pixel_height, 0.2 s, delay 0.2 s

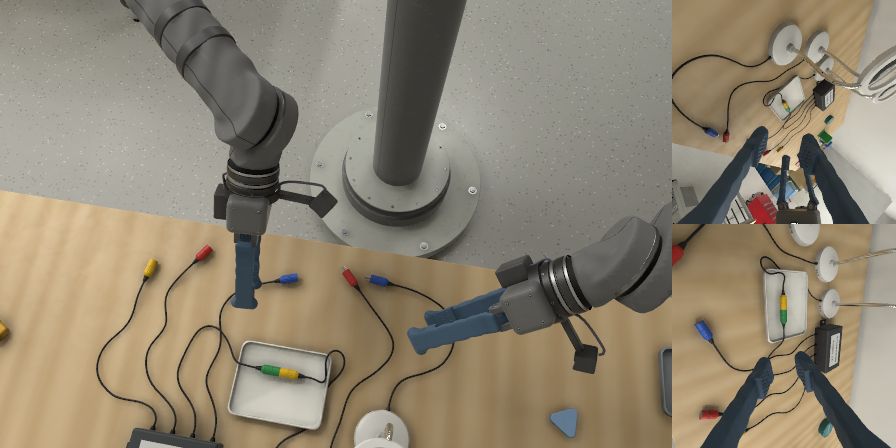R -135 767 208, -13 79 -60, -1 -61 -79, 28. L 107 726 142, -76 64 -15, -48 -70 -53, 40. Camera 893, -2 93 37, 100 2 0

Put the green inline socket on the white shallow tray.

R239268146501500500500 L430329167500500500500
